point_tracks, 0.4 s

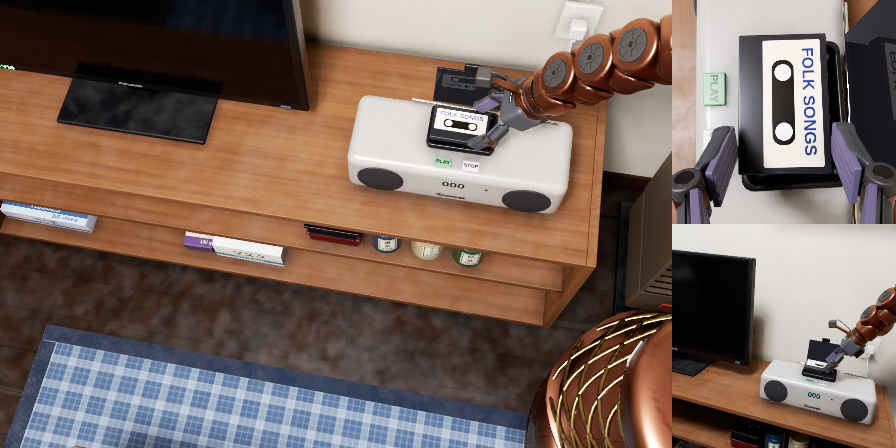R 252 -174 1332, -49 20 85, 20 -92 33, 63. Camera 1329, -5 -39 -92
0: (526.5, 101.0, 1.230)
1: (475.0, 144.9, 1.318)
2: (481.5, 103.4, 1.346)

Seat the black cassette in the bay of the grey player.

0: (527.0, 99.8, 1.234)
1: (475.7, 142.3, 1.322)
2: (481.7, 103.8, 1.348)
